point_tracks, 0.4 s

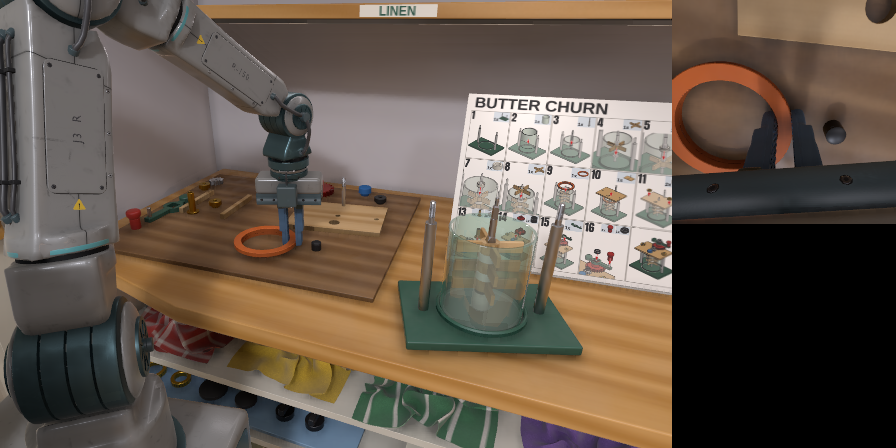R -79 25 823, 1 91 41, 100 1 -4, 13. Base. Camera 390, 0 -91 -42
0: (288.2, 173.8, 0.773)
1: (282.6, 236.5, 0.824)
2: (300.5, 236.7, 0.822)
base: (0.000, 0.000, 0.000)

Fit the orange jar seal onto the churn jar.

0: (287.4, 160.6, 0.764)
1: (285.3, 225.0, 0.814)
2: (296.4, 225.1, 0.813)
